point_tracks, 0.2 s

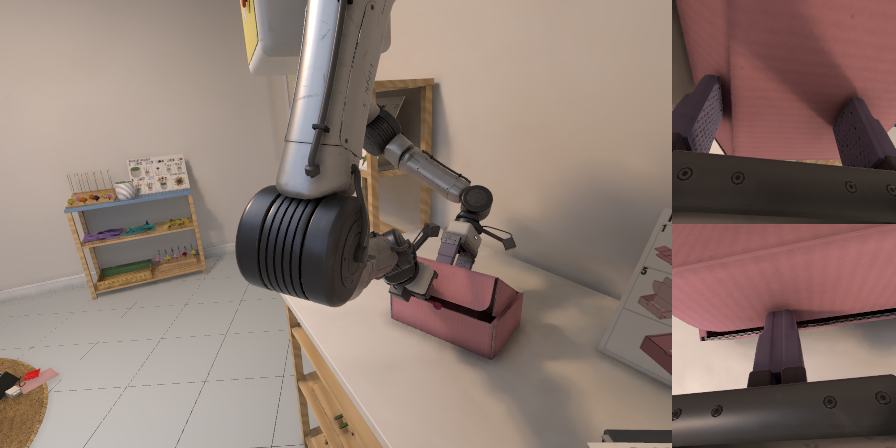R 181 137 761, 53 48 70, 72 17 -67, 0. L 276 105 855, -40 89 -21, -56 -42 -71, 94. Base. Camera 1293, -7 -95 -31
0: (397.5, 265.1, 0.678)
1: (416.6, 286.4, 0.768)
2: (425.0, 289.2, 0.755)
10: (468.1, 222.0, 0.880)
11: (443.2, 258.9, 0.814)
12: (459.3, 274.8, 0.896)
base: (0.000, 0.000, 0.000)

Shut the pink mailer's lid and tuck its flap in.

0: (398.5, 264.9, 0.680)
1: (417.6, 286.3, 0.771)
2: (426.0, 289.1, 0.757)
10: (467.6, 222.6, 0.879)
11: (442.6, 259.2, 0.813)
12: (458.6, 275.5, 0.894)
